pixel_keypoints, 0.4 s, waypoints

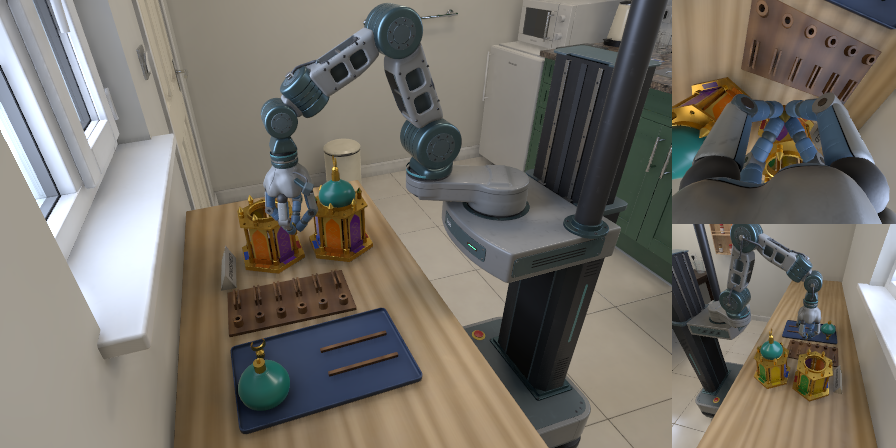R -102 1 1041, 6 84 53, -98 -6 21, 11, tips 0 -15 157, 16 0 156, 0 15 157, -14 0 156. Base. Camera 730, -7 -84 -54

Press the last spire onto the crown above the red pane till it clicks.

R443382578453448573447447574t500507497i491500495m500488494r508500496 B500500500
